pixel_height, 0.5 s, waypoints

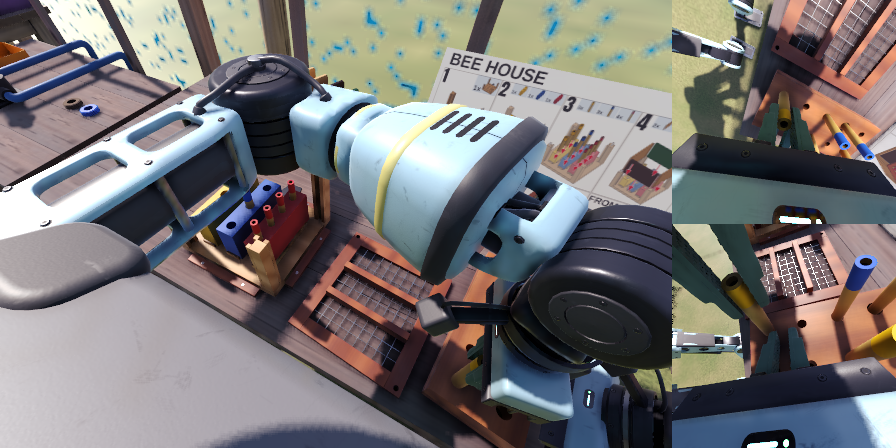R 197 425 87, -64 63 44, 57 -1 82, 14. L 163 365 83, 0 100 0, 34 0 94, 17. Base. Head 29 52. Camera 482, 0 78 62, 100 0 0

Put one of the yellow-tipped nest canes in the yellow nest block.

R483379042496500497500 L482364125501500500483 B500500500
